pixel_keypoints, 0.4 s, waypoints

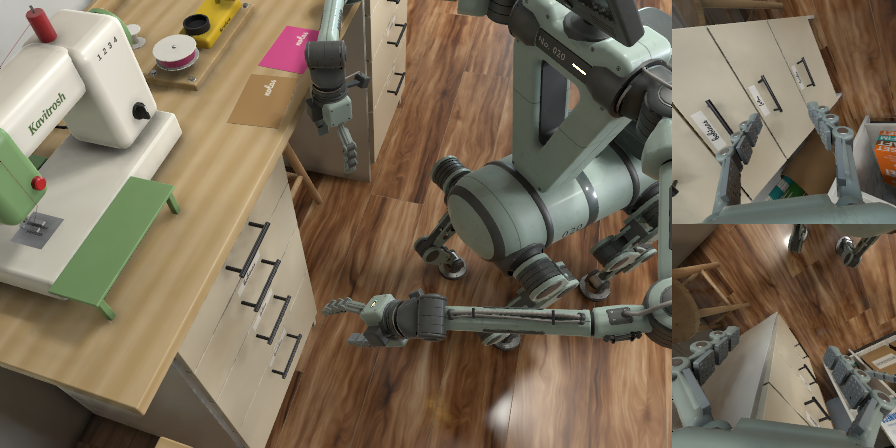R 0 -154 1163, 7 60 80, 44 70 -56, 116. L 14 196 1068, -57 19 80, 61 75 25, 70. Camera 1577, -8 -59 -80

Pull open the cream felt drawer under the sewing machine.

R495327500 L514649634475660610456627581
